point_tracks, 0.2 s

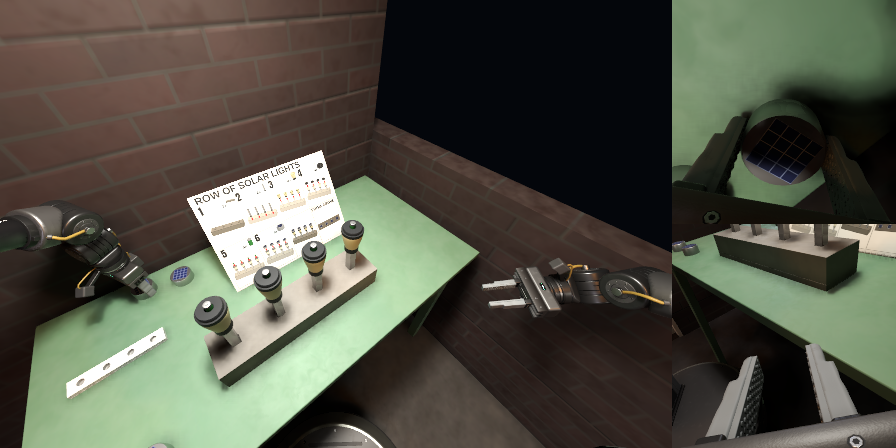R 391 182 612, -95 19 26, 2 -76 64, 35. L -572 189 716, -1 69 73, -92 -29 27, 58. Base. Camera 661, 0 -70 -71
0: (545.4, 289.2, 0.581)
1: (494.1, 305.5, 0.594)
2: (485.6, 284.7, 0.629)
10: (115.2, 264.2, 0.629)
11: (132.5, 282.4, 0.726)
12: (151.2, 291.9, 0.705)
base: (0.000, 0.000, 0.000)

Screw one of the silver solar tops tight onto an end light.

0: (545.0, 288.9, 0.581)
1: (493.7, 305.2, 0.595)
2: (485.3, 284.5, 0.630)
10: (112.1, 258.9, 0.615)
11: (131.2, 279.5, 0.710)
12: (148.4, 287.1, 0.693)
